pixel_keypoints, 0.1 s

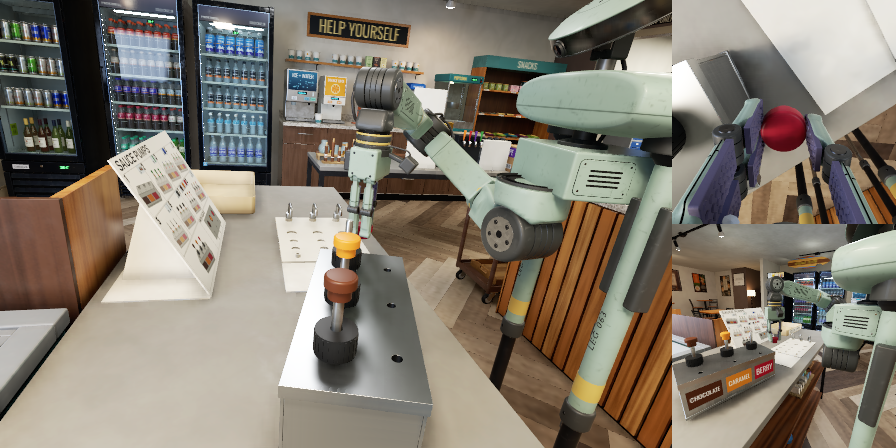R 54 -2 718, -8 94 34, 44 -27 86, 33. Base. Camera 397, 8 -94 -34

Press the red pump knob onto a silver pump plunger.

R528375431519476453523472416 B500500500
